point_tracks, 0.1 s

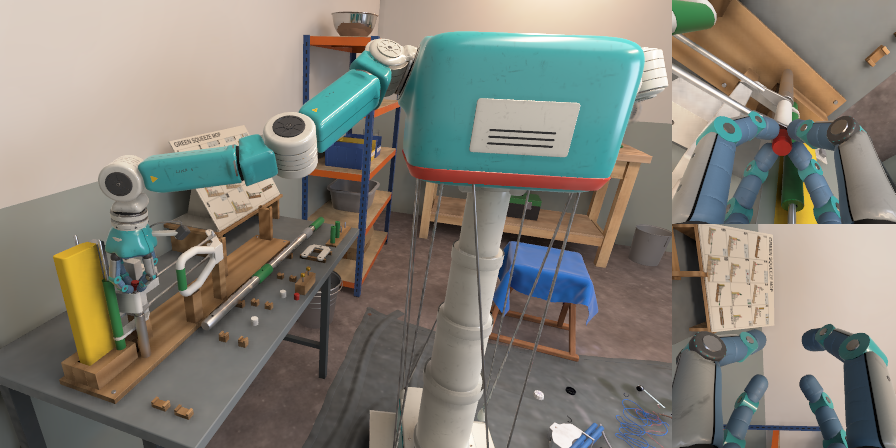R 278 -300 1180, -99 -6 11, 10 -91 39, 42, tips 0 -28 123, 28 0 123, 0 28 123, -28 0 123. L -387 116 746, -12 92 38, 91 26 -32, 15, tips 0 13 121, 14 0 121, 0 -15 122, -13 0 122. Base. Camera 584, 4 -93 -37
0: (466.5, 125.9, 1.167)
1: (426.0, 133.0, 1.168)
2: (426.1, 116.5, 1.192)
3: (0.000, -0.028, 0.123)
4: (0.028, 0.000, 0.123)
5: (0.000, 0.028, 0.123)
6: (-0.028, 0.000, 0.123)
10: (129.6, 226.6, 0.700)
11: (141.3, 286.2, 0.741)
12: (127.8, 280.6, 0.752)
13: (0.000, 0.013, 0.121)
14: (0.014, 0.000, 0.121)
15: (0.000, -0.015, 0.122)
16: (-0.013, 0.000, 0.122)
base: (0.000, 0.000, 0.000)

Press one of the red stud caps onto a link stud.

0: (466.6, 125.9, 1.167)
1: (426.1, 133.0, 1.168)
2: (426.2, 116.5, 1.192)
3: (0.000, -0.027, 0.123)
4: (0.027, 0.000, 0.123)
5: (0.000, 0.027, 0.123)
10: (129.3, 225.9, 0.700)
11: (141.2, 285.6, 0.740)
12: (127.3, 279.8, 0.752)
13: (0.000, 0.014, 0.121)
16: (-0.015, 0.000, 0.122)
